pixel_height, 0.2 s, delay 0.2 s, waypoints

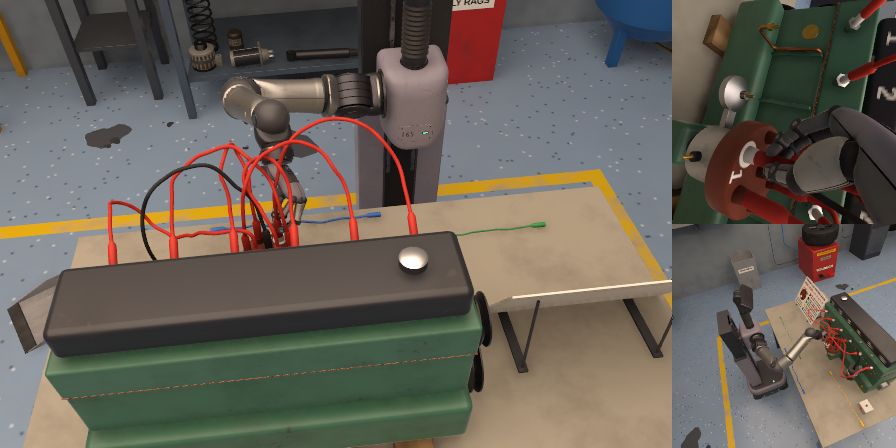R -141 831 801, -42 80 -42, 77 7 -63, 6, tips 11 33 104, 20 49 104, 5 53 105, -9 36 47. Base. Camera 1102, -3 72 69, 100 4 0

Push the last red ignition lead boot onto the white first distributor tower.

R277221276501500500494t506530484i497487494m499486494r500500500 B500500500
